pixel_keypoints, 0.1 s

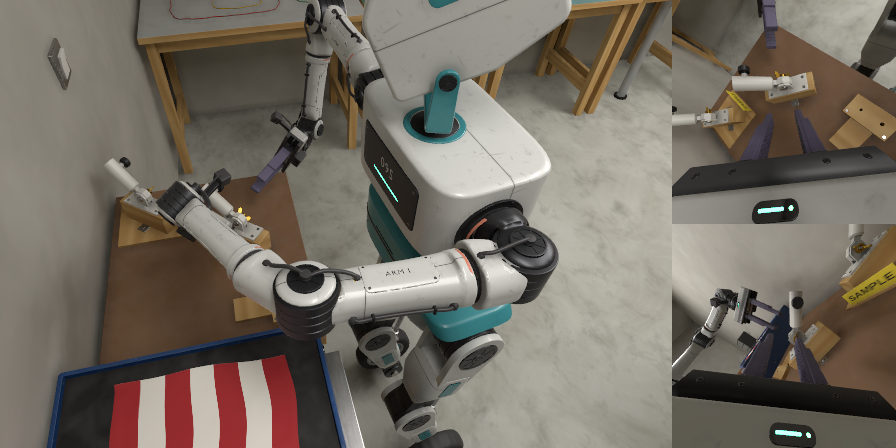R -190 -104 1192, -45 66 -60, -42 44 80, 40. L -267 14 1049, -3 18 98, 85 52 -7, 40. Base. Camera 944, 0 -67 -74

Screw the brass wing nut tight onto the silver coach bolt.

done
